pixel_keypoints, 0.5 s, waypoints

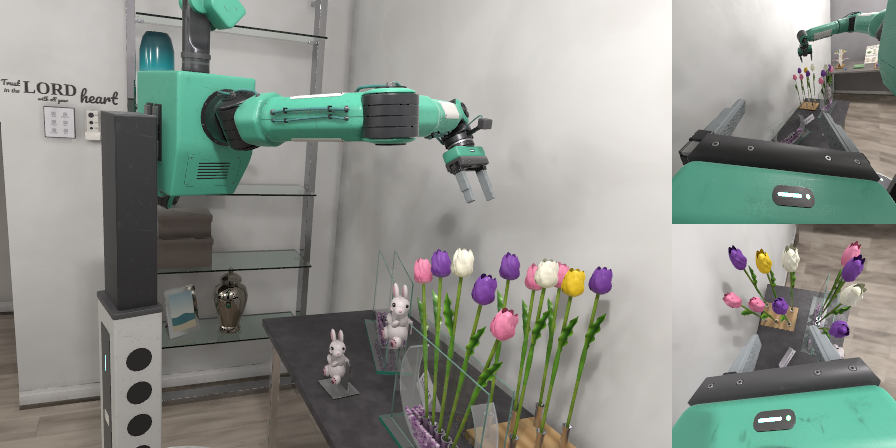R 340 -66 1209, 30 93 -20, -74 9 -66, 72. L -308 -387 1847, 81 26 -53, -58 52 -63, 110. Base. Camera 1528, 8 -97 -23

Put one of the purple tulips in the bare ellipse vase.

R639448489667515488646521488 L392332501403350501427329501 B500500500
